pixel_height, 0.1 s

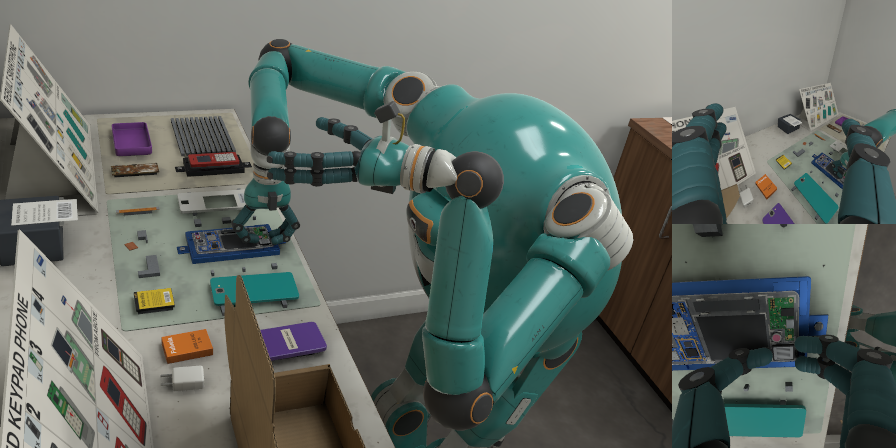R -63 829 1208, 0 100 -1, 95 1 32, 22, tips 0 -20 130, 12 19 131, -12 19 131. L -1 444 886, -92 7 39, 39 -1 92, 126, tips 0 75 145, 12 -74 147, -12 -74 147. Base. Camera 846, 5 54 84, 100 -10 0

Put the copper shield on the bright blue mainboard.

R264239021500500500501t500500500 L303143402
